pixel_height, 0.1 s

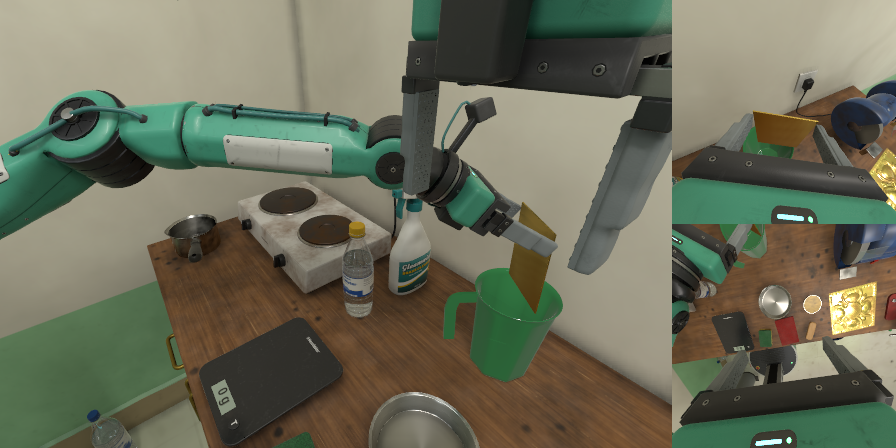R 92 100 186, 0 100 0, 56 0 -83, 110. L 242 236 375, 86 51 -5, -5 -1 -100, 89. Camera 535, -3 51 86, 100 5 0

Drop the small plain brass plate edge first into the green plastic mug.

R485203436500500500500 L532222298500497500485
